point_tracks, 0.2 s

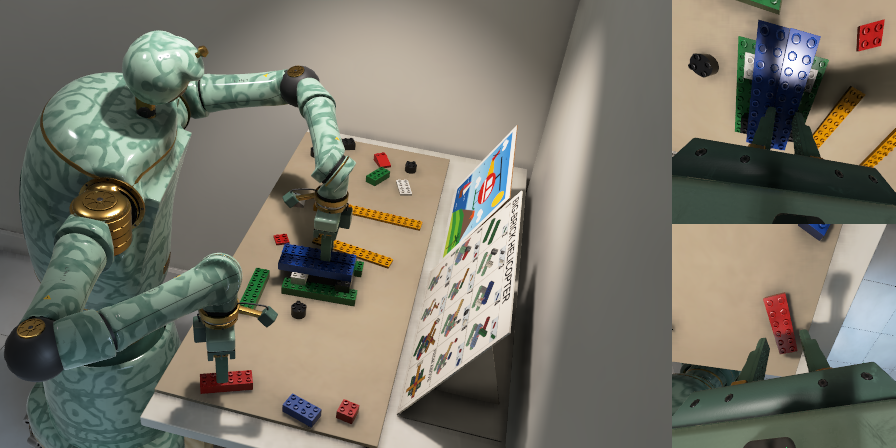R -207 255 1330, -6 80 60, 16 60 -78, 43. L -19 57 1586, -7 79 60, 18 -58 79, 25. Base. Camera 1084, 7 -80 -60
0: (218.5, 316.4, 1.258)
1: (219.9, 351.2, 1.355)
2: (221.4, 377.7, 1.305)
10: (329.8, 204.3, 1.514)
11: (328.1, 243.2, 1.604)
12: (324.2, 255.9, 1.568)
base: (0.000, 0.000, 0.000)

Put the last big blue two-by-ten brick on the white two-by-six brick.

0: (218.6, 316.4, 1.258)
1: (220.0, 351.2, 1.355)
2: (221.5, 377.6, 1.305)
10: (330.1, 204.6, 1.514)
11: (329.0, 241.4, 1.610)
12: (323.8, 258.3, 1.563)
